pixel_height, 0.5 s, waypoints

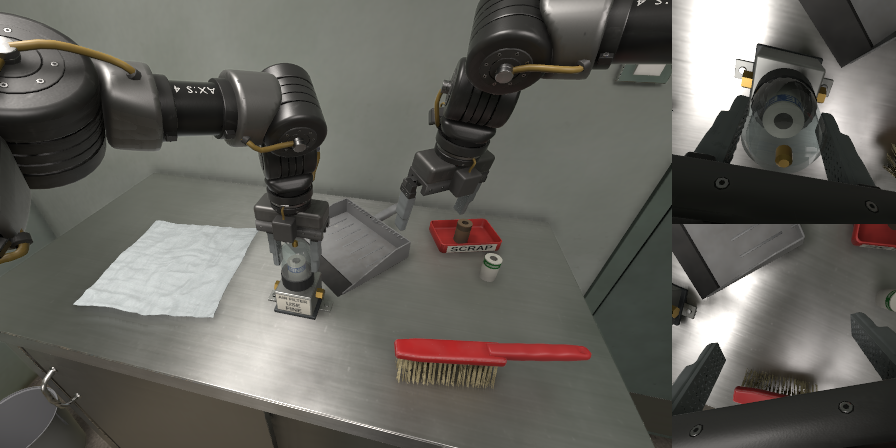R 162 314 456, -7 98 18, 92 0 38, 110. L -70 399 432, 0 100 0, 97 0 -25, 59. Camera 510, 0 59 81, 100 0 0

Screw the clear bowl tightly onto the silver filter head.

R431212196 L295259111500623500490
